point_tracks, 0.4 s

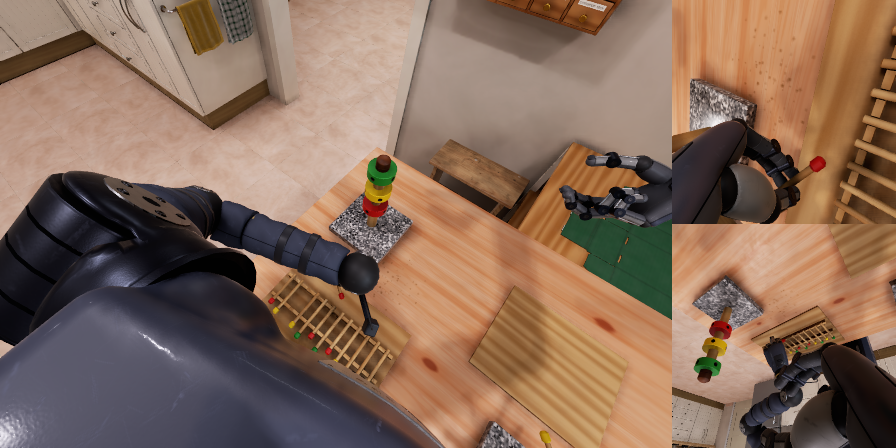R 378 -69 446, -93 -30 19, -11 74 67, 42, tips 15 18 125, 24 76 126, 7 75 125, -9 40 66, -21 39 59. L 5 139 722, -60 26 76, -76 11 -64, 3, tips 15 -38 125, 24 -56 126, 6 -55 126, -10 -42 56, -22 -42 51. Base. Head 38 59. Camera 763, 0 -51 -86
0: (672.9, 200.4, 0.423)
1: (596.8, 159.7, 0.425)
2: (569.5, 194.0, 0.466)
3: (0.015, 0.018, 0.125)
4: (0.024, 0.076, 0.126)
5: (0.007, 0.075, 0.125)
6: (-0.009, 0.040, 0.066)
7: (-0.021, 0.039, 0.059)
10: (370.7, 273.1, 0.631)
11: (333.5, 280.4, 0.714)
12: (340.5, 278.2, 0.729)
13: (0.015, -0.038, 0.125)
14: (0.024, -0.056, 0.126)
15: (0.006, -0.055, 0.126)
16: (-0.010, -0.042, 0.056)
17: (-0.022, -0.042, 0.051)
base: (0.000, 0.000, 0.000)
head: (0.660, 1.030)

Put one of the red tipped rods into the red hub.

0: (672.8, 200.3, 0.423)
1: (596.7, 159.7, 0.425)
2: (569.4, 194.0, 0.466)
3: (0.015, 0.018, 0.124)
10: (392.3, 260.2, 0.638)
11: (362.0, 263.6, 0.742)
12: (367.7, 259.5, 0.750)
13: (0.016, -0.049, 0.121)
14: (0.022, -0.050, 0.124)
15: (0.006, -0.049, 0.123)
17: (-0.021, -0.041, 0.052)
